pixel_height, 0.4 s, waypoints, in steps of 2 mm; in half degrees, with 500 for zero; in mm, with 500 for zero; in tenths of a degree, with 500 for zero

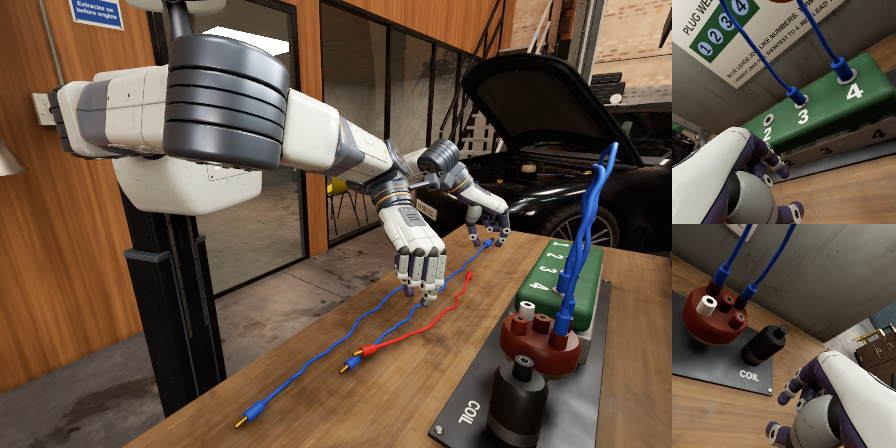R 121 255 439, -7 99 -11, 43 -7 -90, 10, tips 15 29 125, 15 65 126, 7 43 75, -10 40 66, -21 39 59. L 343 264 679, 12 99 5, -93 9 35, 16, tips 15 -25 125, 15 -68 126, 7 -43 74, -10 -40 66, -21 -39 59. Base. Camera 1202, -1 30 95, 100 3 0

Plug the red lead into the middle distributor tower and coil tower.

R385313449479491545501t500500500i500500500m500500500l500500500 L475249448549511483499t500500499i500501500m500500500r500500500l500500500
